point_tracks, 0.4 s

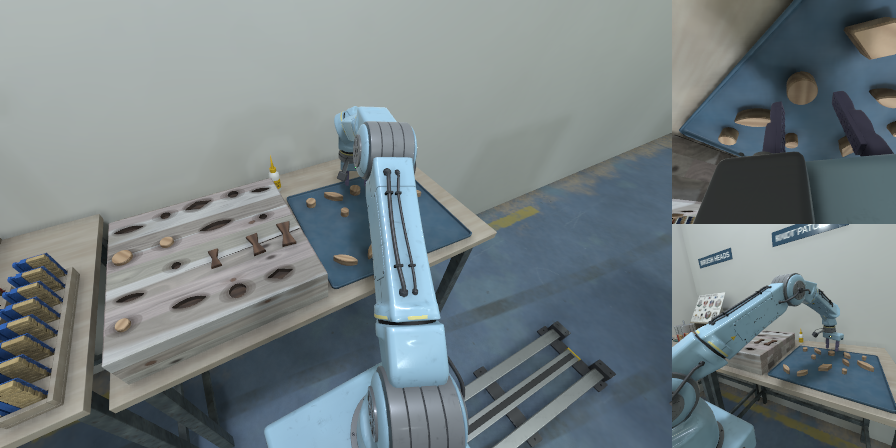R 42 -137 955, 0 70 71, 100 4 -3, 48. Base. Camera 629, 0 -71 -71
0: (349.4, 147.6, 0.870)
1: (337.4, 180.1, 0.957)
2: (358.6, 180.8, 0.954)
base: (0.000, 0.000, 0.000)

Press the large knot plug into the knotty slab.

0: (349.6, 153.5, 0.884)
1: (337.8, 185.0, 0.971)
2: (358.7, 185.7, 0.968)
